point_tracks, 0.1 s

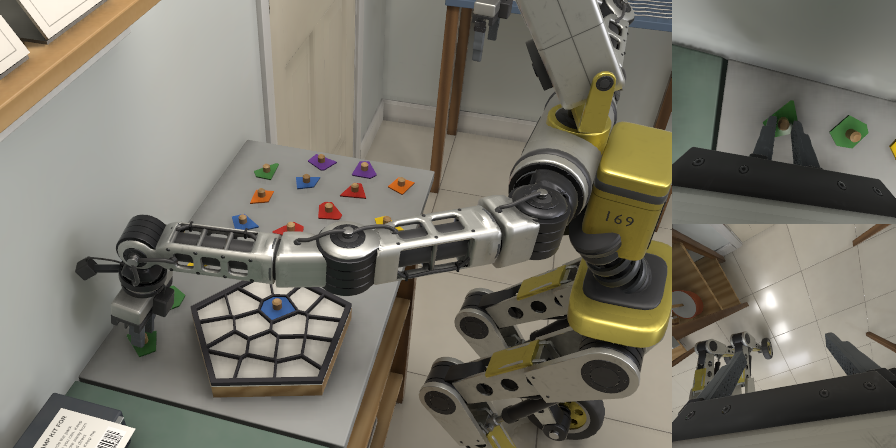R 347 -417 1661, 0 77 64, 44 -58 69, 110. L -312 175 1151, -19 72 67, 28 -62 74, 22. Base. Camera 901, 0 -77 -64
0: (491.3, -6.1, 1.584)
1: (475.5, 55.7, 1.616)
2: (492.1, 33.1, 1.706)
10: (142.0, 282.1, 1.071)
11: (147.7, 322.0, 1.167)
12: (135.4, 340.8, 1.136)
base: (0.000, 0.000, 0.000)

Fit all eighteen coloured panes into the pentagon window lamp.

0: (491.3, -6.1, 1.584)
1: (475.6, 55.7, 1.616)
2: (492.1, 33.1, 1.706)
10: (142.3, 284.0, 1.072)
11: (147.9, 323.7, 1.168)
12: (135.7, 342.6, 1.137)
